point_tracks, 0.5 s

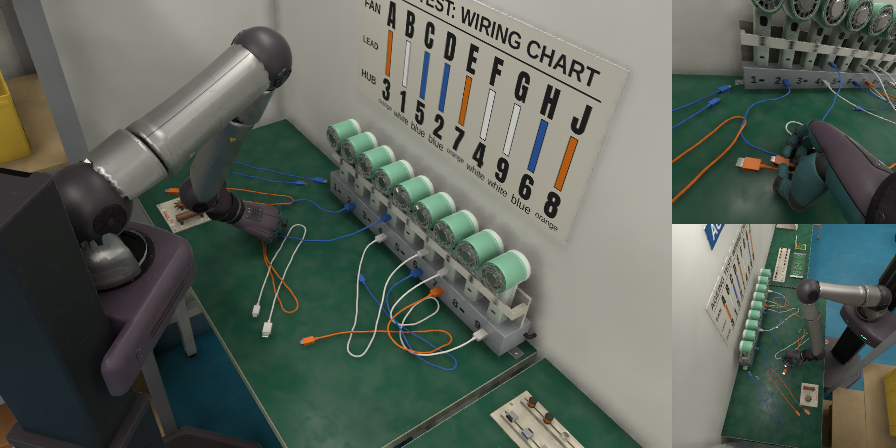R -162 13 1357, 0 41 91, 100 3 -2, 1, tips 18 35 106, 19 58 108, 6 43 71, -9 40 63, -21 40 56. Base. Camera 901, 1 -75 -66
0: (259.7, 206.5, 1.247)
1: (261.6, 228.4, 1.357)
2: (270.3, 228.7, 1.357)
3: (0.018, 0.035, 0.106)
4: (0.019, 0.058, 0.108)
5: (0.006, 0.043, 0.071)
6: (-0.009, 0.040, 0.063)
7: (-0.021, 0.040, 0.056)
base: (0.000, 0.000, 0.000)

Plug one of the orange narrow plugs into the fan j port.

0: (259.7, 201.6, 1.238)
1: (261.7, 224.1, 1.348)
2: (270.2, 224.3, 1.348)
3: (0.020, 0.053, 0.096)
4: (0.021, 0.042, 0.097)
5: (0.006, 0.043, 0.065)
6: (-0.010, 0.041, 0.057)
7: (-0.021, 0.041, 0.052)
